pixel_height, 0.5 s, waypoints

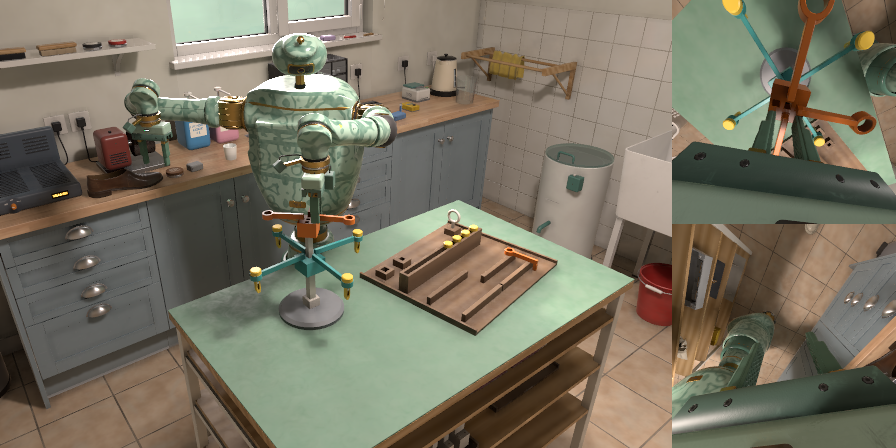R -565 629 1631, 0 100 1, -98 0 22, 60. L -54 616 1217, 0 100 0, 15 0 99, 24. Base. Camera 904, 0 47 88, 100 1 0

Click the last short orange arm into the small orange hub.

R156160274 L317206311500500500500 B500500500
